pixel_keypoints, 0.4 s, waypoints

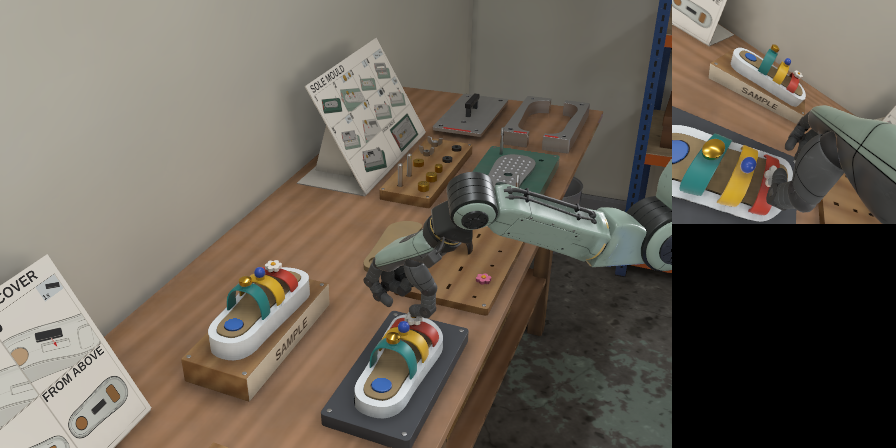R 114 148 1339, 7 89 45, -78 -23 58, 20, tips 23 29 130, 23 84 131, 8 52 89, -14 48 80. Base. Camera 879, -4 -87 -49

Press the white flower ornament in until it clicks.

R563528495577625495554613497t499495499i499505500m500500500r500500500 B500500500
